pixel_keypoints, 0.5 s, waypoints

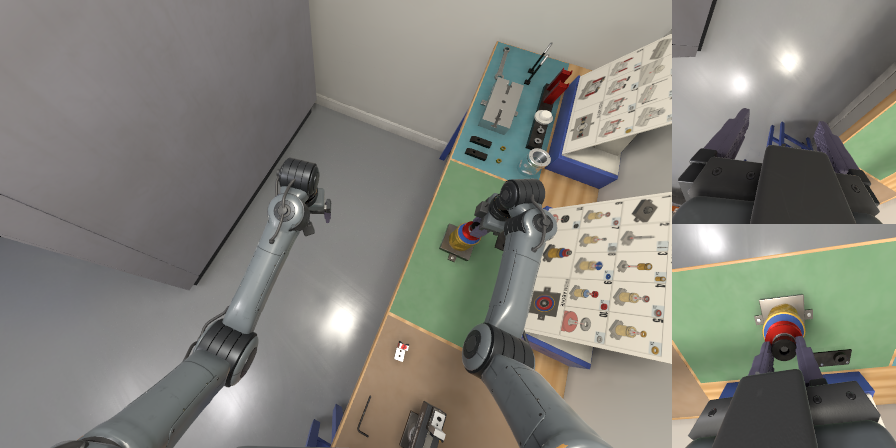R 420 9 828, 0 36 93, 38 -86 34, 34. L -75 -21 771, 0 36 93, 100 2 -1, 94. Base. Camera 928, 0 -36 -93

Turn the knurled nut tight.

R662478500632504510647502490 L467458500 B500500500
